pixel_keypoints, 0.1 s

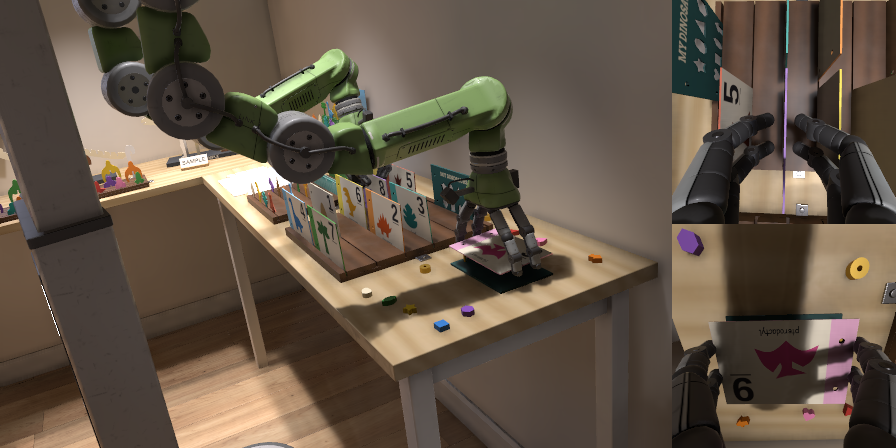R 274 48 1039, 16 93 34, -38 -26 89, 126, tips 18 -80 143, 18 80 143, -18 80 143, -18 -80 143. L 80 -101 1347, 31 95 2, -90 30 -30, 22, tips 18 19 146, 18 -19 147, -18 -19 147, -18 19 146. Base. Camera 454, -16 -93 -34

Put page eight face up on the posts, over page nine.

R653440502685559500633522501t500514505i500481507m500480507r500520507 L518355499527434501541428499t500495500i500505500m500505500r500496500 B500500500
